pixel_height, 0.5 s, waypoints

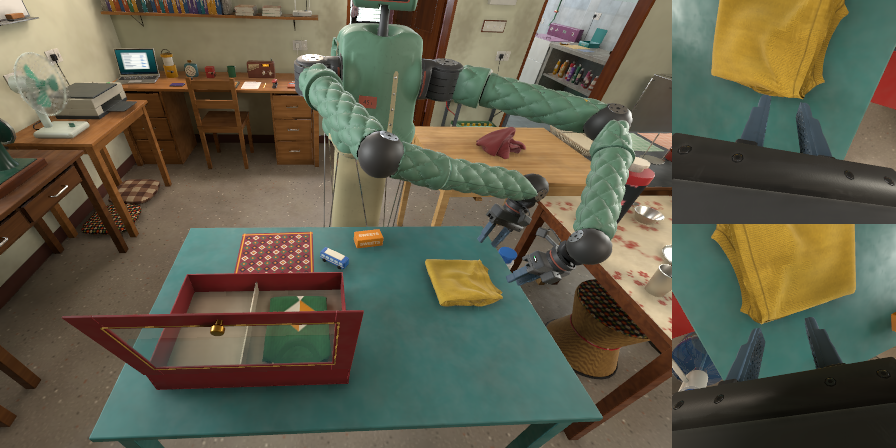R 528 693 782, -36 92 -12, -93 -37 -2, 47. L 547 694 615, -41 88 25, 91 39 10, 30. Base. Camera 813, 2 63 78, 100 -3 0

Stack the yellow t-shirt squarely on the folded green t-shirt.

R468226176506500474547 L503268168485501471532 B500500501
